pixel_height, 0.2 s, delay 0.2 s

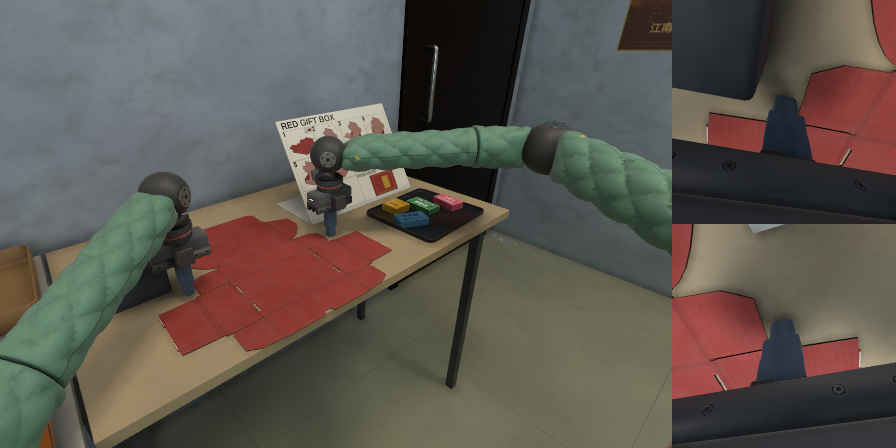R -22 469 865, 0 100 0, 77 0 64, 0. L -315 468 622, 0 100 0, 77 0 64, 0. Base. Camera 485, -1 46 89, 100 2 0

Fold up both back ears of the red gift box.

R330232009500500500501 L187290010500500500501 B500500500
